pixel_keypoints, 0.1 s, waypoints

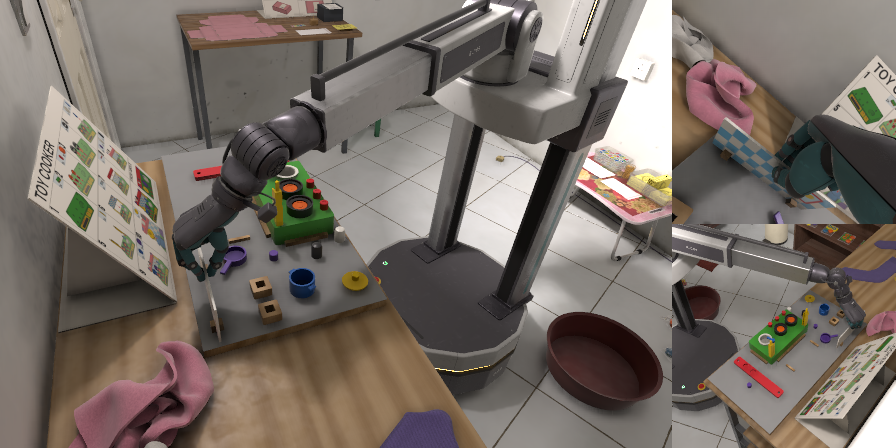R -221 79 775, -4 79 61, -92 20 -33, 0, tips 15 40 122, 24 55 121, 7 55 123, -8 29 66, -17 31 58. Base. Camera 1473, 4 -79 -61

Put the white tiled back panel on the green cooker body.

R363423470378515472368517474t501508497i499497499m499495498r500500498l501500501 B501500500
